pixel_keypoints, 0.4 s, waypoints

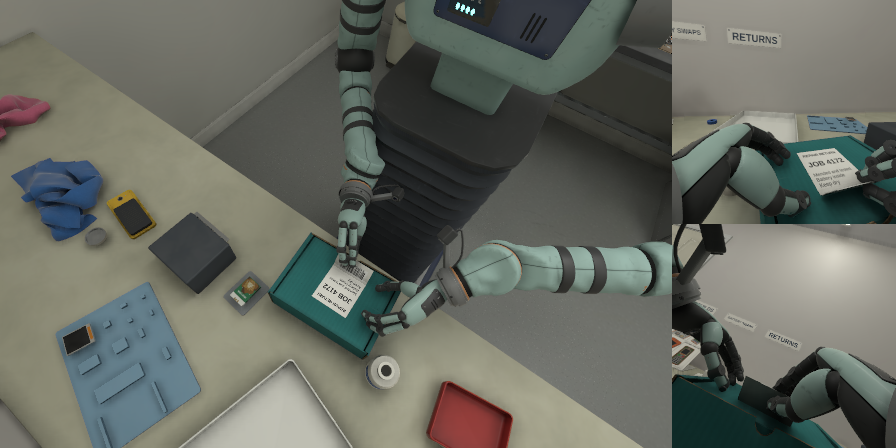R 27 66 583, -4 100 7, -34 5 -94, 0, tips 13 32 105, 18 44 106, 4 44 105. L 68 135 560, -76 5 65, 43 -70 56, 43, tips 13 -12 104, 18 -67 105, 3 -68 105. Base. Camera 638, 6 -47 -88

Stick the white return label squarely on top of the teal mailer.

R517453500516551500512554500t501510497i499491497m500496498 L603628510543594507531636514t499500500i500500500m498507500 B500500500
